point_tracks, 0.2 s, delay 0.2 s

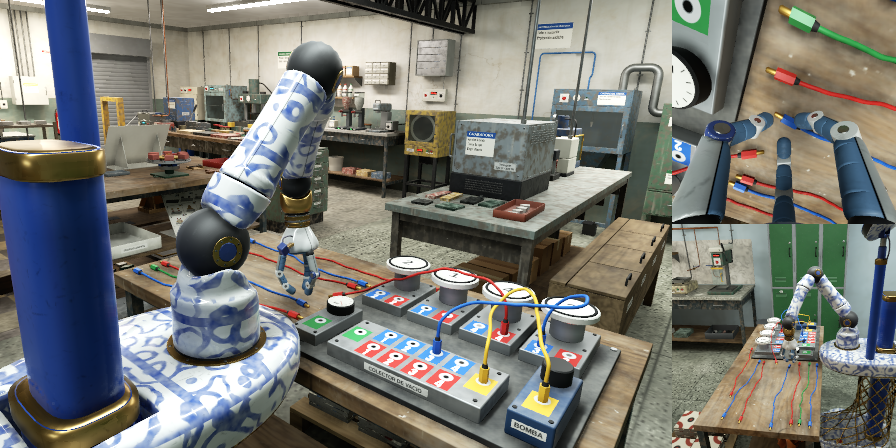R -81 150 1144, 5 98 18, -67 -10 73, 29, tips 0 -23 147, 19 11 147, -19 11 147. Base. Camera 1363, 3 -96 -26
0: (297.6, 236.9, 1.122)
1: (307.3, 288.3, 1.126)
2: (294.5, 284.2, 1.162)
3: (0.000, -0.023, 0.147)
4: (0.019, 0.011, 0.147)
5: (-0.019, 0.011, 0.147)
base: (0.000, 0.000, 0.000)

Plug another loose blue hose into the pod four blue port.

0: (296.3, 239.0, 1.125)
1: (305.8, 290.2, 1.130)
2: (293.1, 286.1, 1.165)
